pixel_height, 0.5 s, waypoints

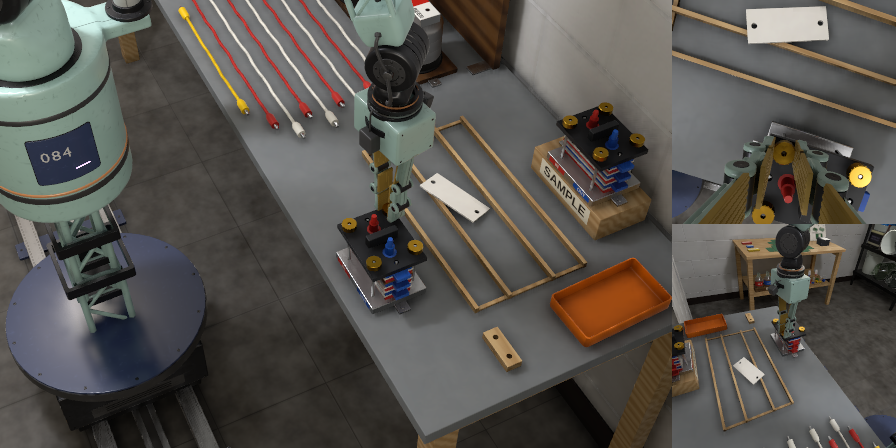R 87 1297 1180, 0 100 0, 59 0 -81, 24. Base. Camera 1428, -1 75 66, 100 1 0

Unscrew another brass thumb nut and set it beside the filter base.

R389200136500458500491 B500500500
